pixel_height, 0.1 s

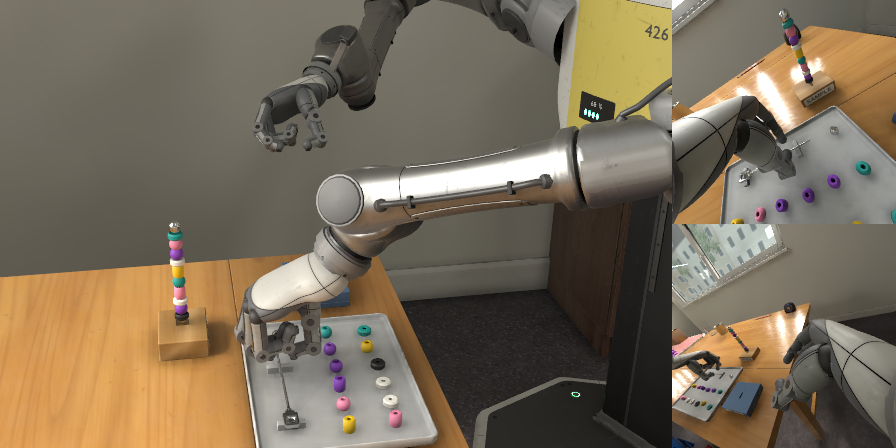R -64 477 1306, 15 53 -83, -98 0 -18, 15, tips 16 29 122, 18 73 123, 7 47 80, -11 44 71. L -63 585 904, -2 99 10, 99 0 17, 3, tips 17 -37 123, 19 -65 123, 7 -47 80, -11 -44 71. Base. Camera 617, 0 42 91, 100 0 0

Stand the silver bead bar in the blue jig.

R293148140500500500501t500500500i500500500m500500500r500500500 L281367018500500500499t500500500i500500500m500500500r500500500 B500500500
